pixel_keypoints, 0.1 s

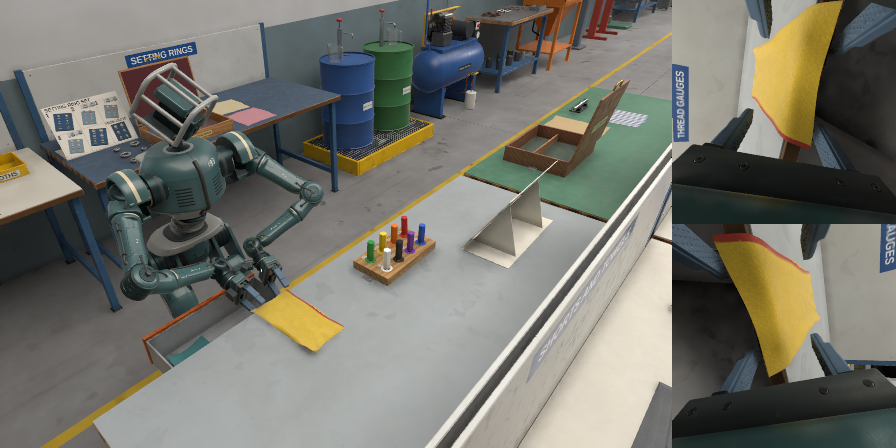R -256 277 1541, 76 59 -26, 26 -65 -72, 72. L -185 233 1606, 58 70 -42, -25 64 73, 83. Base. Camera 1889, -3 -84 -54

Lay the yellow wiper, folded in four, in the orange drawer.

R398589500421632498425612502 L429560500444609498449587503 B500500500
